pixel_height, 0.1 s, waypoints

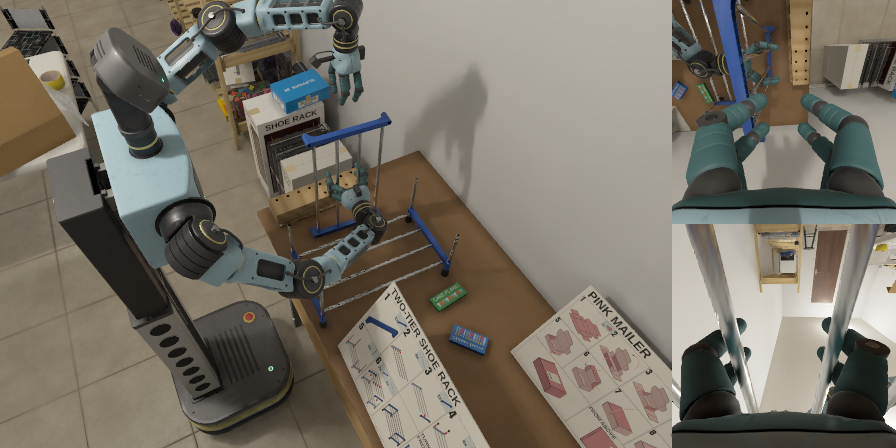R 14 1060 964, -37 0 93, -93 0 -37, 78, tips 18 -47 131, 19 47 131, -19 48 131, -19 -48 131. L 18 780 997, -1 100 0, -37 0 93, 34, tips 19 25 131, 19 -25 131, -19 -25 131, -19 24 131. Base. Camera 1273, -1 81 59, 100 1 0

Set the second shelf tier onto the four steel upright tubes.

R342174213501500500491t500505500i500495500m500495500r500505500 L344092493498501500501t500500500i500499500m500500500r500501500 B500500499
